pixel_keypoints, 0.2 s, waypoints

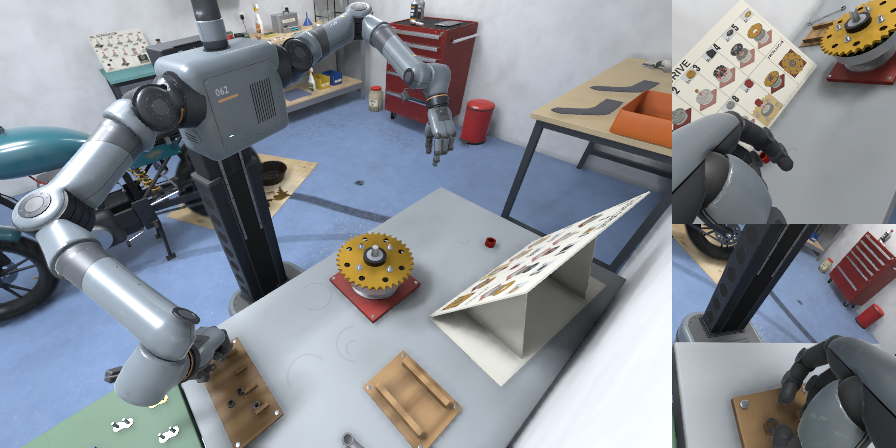R -264 297 668, 6 75 65, 15 -65 74, 8, tips 17 29 107, 26 64 109, 6 44 75, -13 40 67. L 299 -210 952, 6 75 65, -18 -64 75, 36, tips 17 -10 124, 27 -82 125, 6 -44 75, -13 -40 67. Base. Camera 668, -6 -75 -66

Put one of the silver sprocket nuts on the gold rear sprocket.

R358662502375713505380698498t500500500i500500500m500500500r500500500 L602339500593391496599402504t500500500i500500500m500500500r500500500 B500500500
